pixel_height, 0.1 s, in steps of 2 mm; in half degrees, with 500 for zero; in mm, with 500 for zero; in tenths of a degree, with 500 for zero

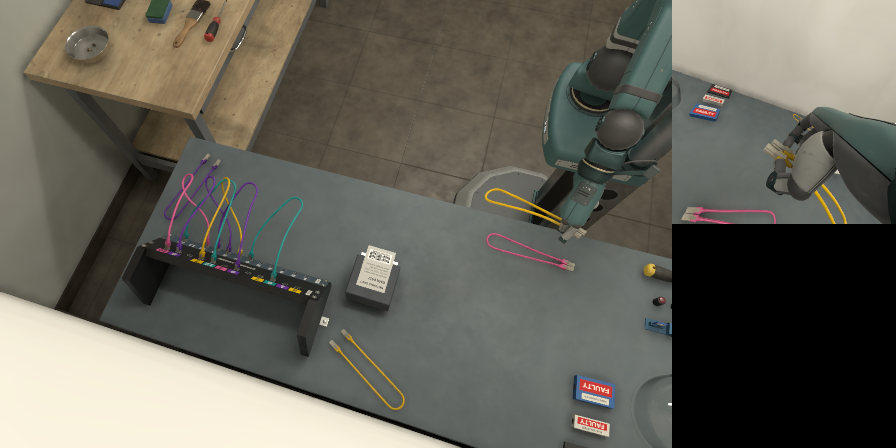R 460 958 365, 16 98 -14, -66 0 -75, 11, tips 17 28 106, 17 65 108, 6 45 63. Base. Camera 2090, -5 93 38, 100 5 0

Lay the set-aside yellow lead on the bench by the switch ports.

R541221563496520498489t500506497i501493496m500500500 B500500500
